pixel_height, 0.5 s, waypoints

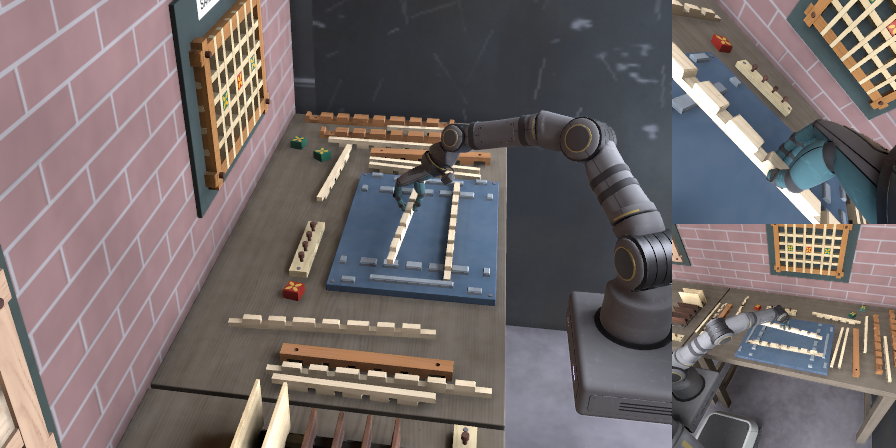R 154 1001 1637, 0 100 0, -96 0 26, 12, tips 12 27 104, 18 51 105, 3 51 106. Base. Camera 1072, -1 54 84, 100 2 0

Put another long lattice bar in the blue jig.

R409213040500491500488t500504499i500498500m500498499 B500500500
